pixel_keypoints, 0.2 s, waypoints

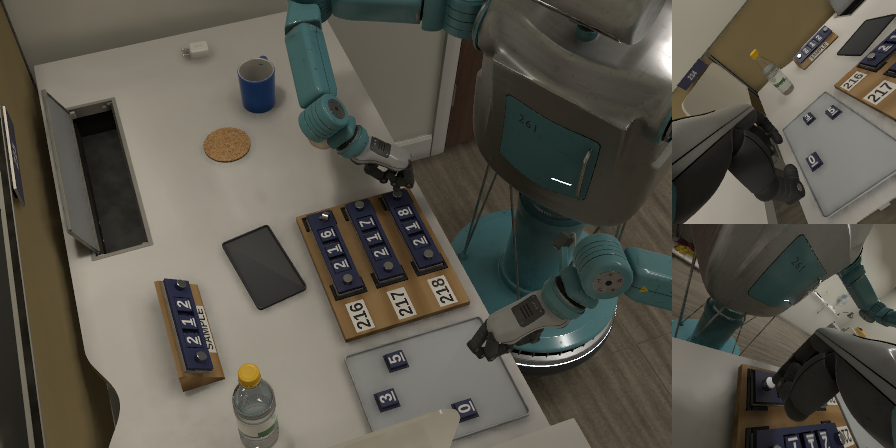R 115 -71 1532, 17 63 75, 97 4 -25, 0, tips 21 44 80, 18 48 125, 6 44 75. L 253 192 1207, 0 62 79, 95 -25 20, 22, tips 16 -21 107, 16 -73 108, 7 -44 74. Base. Camera 1228, 0 -62 -79

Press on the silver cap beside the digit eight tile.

R551379501t500500500i500500500m500500500 L679624500t500500500i500501500m500500499 B500500500
